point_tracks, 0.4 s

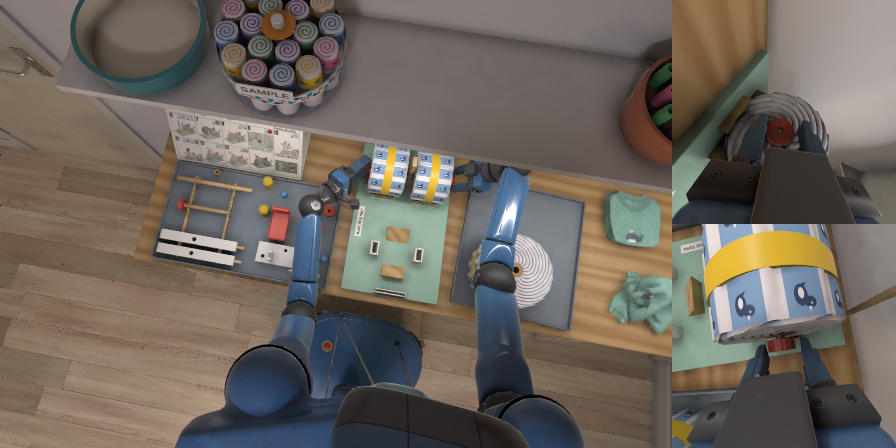R 367 -133 1279, -50 11 86, 17 -96 22, 46. L 89 -180 1289, 72 -59 37, 5 -49 -87, 46. Base. Camera 1312, 0 -22 -98
0: (486.0, 171.2, 1.176)
1: (453.2, 189.8, 1.272)
2: (455.4, 169.7, 1.286)
10: (336.0, 186.2, 1.244)
11: (365.0, 158.0, 1.260)
12: (362.6, 171.2, 1.317)
base: (0.000, 0.000, 0.000)

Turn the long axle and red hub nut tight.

0: (483.2, 187.3, 1.176)
1: (451.9, 190.5, 1.286)
2: (456.6, 169.3, 1.272)
10: (337.8, 170.0, 1.205)
11: (365.2, 154.4, 1.276)
12: (361.6, 174.9, 1.304)
